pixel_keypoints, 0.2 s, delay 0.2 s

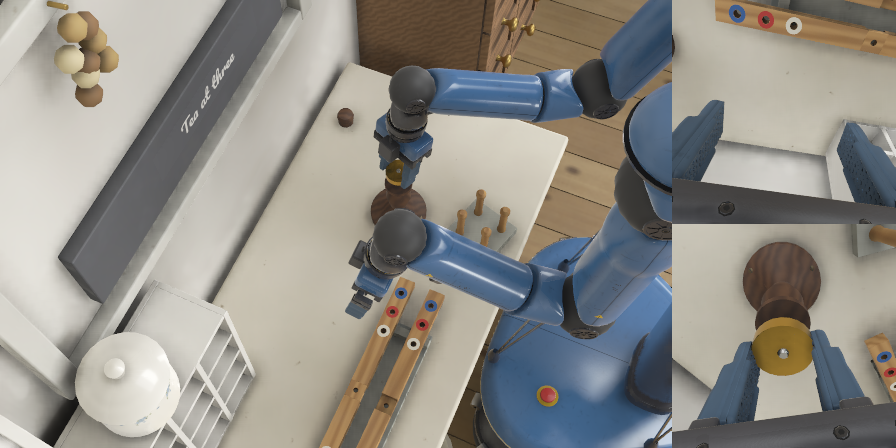R 112 -97 1629, -5 53 84, 68 63 -36, 44. L 52 97 1458, -17 36 92, -42 82 -39, 94. Base. Camera 2239, -6 -46 -89

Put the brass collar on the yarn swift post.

R567362504550409503572437505 L547552500 B500500500
